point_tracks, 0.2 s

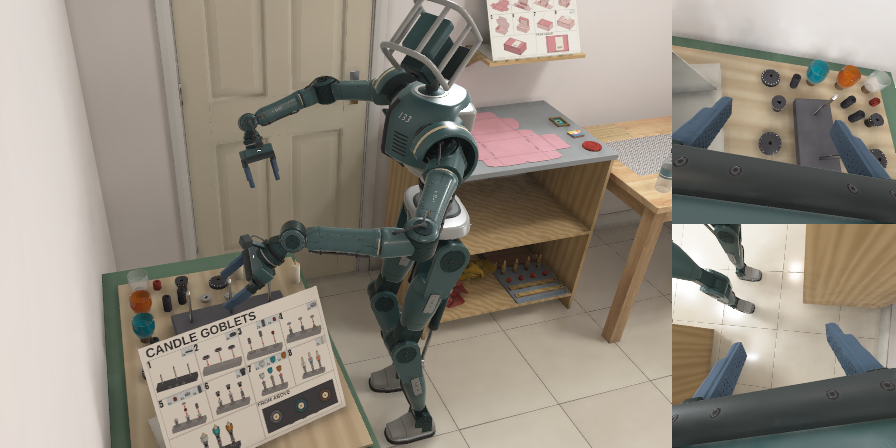R -249 -151 2337, 26 95 16, -82 31 -49, 89. L -259 154 1605, -76 60 23, -20 -56 80, 110. Base. Camera 2115, 3 -83 -56
0: (254.0, 146.4, 2.318)
1: (277.2, 175.4, 2.364)
2: (250.0, 184.1, 2.311)
10: (264.1, 257.7, 1.578)
11: (225.4, 270.6, 1.658)
12: (229.1, 305.2, 1.553)
base: (0.000, 0.000, 0.000)

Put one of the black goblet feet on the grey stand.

0: (253.8, 146.3, 2.320)
1: (274.7, 176.1, 2.361)
2: (252.0, 183.2, 2.317)
10: (260.0, 273.6, 1.608)
11: (222.8, 286.1, 1.689)
12: (226.3, 320.9, 1.584)
